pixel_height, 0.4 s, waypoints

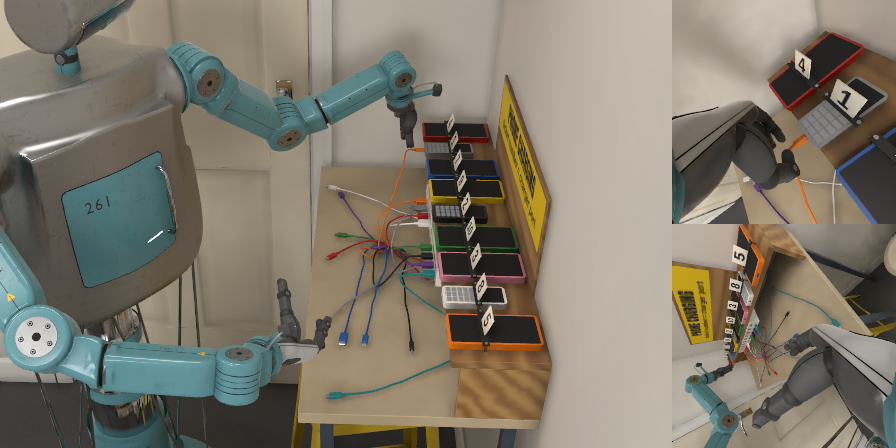R -50 871 1044, 8 -21 98, 58 80 12, 96, tips 15 -12 123, 21 106 124, 4 106 125. L 182 927 1693, 11 94 -31, -6 -31 -95, 7, tips 18 -31 106, 18 -63 108, 6 -43 74. Base. Camera 1072, 0 56 83, 100 0 0

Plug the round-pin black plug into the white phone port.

R303304201t500500500 L388135169533508476501t500500500i500500500m500500500 B500500500
